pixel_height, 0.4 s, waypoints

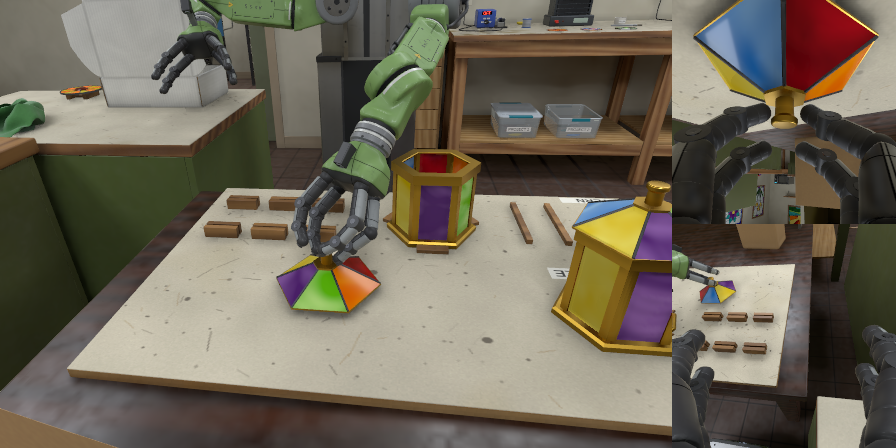R -294 155 940, 4 50 -86, -100 9 1, 126, tips 18 -74 147, 18 74 147, -18 74 147, -18 -74 147. L -31 310 512, -46 71 -53, 76 0 -65, 23, tips 18 21 146, 18 -19 145, -18 -18 145, -18 18 145. Base. Camera 395, -2 48 88, 100 4 0

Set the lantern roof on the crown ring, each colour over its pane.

R195076241500500500500 L321245085500500500491t500496501i500503501m500503501r500497501 B500500500
